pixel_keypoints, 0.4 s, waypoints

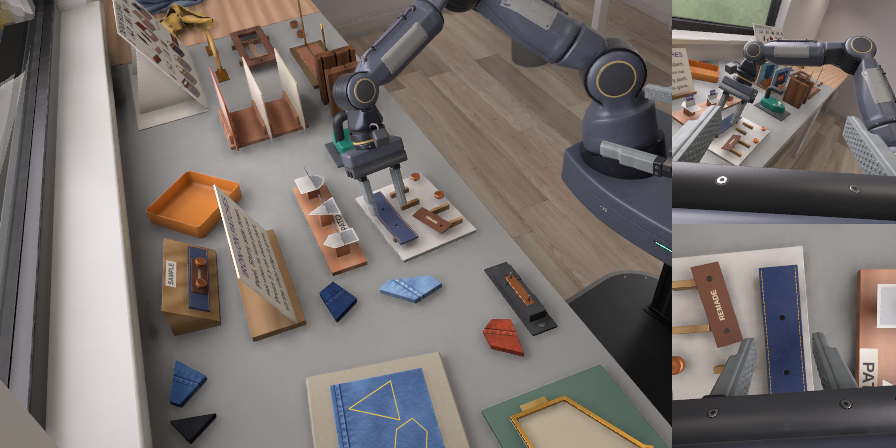R 100 -39 1189, 29 91 30, -91 36 -22, 50. L 407 -142 843, -68 -36 64, 65 -70 29, 110. Camera 826, -13 -74 -66

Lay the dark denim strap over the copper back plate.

R536398515 L875381500817299500769392500
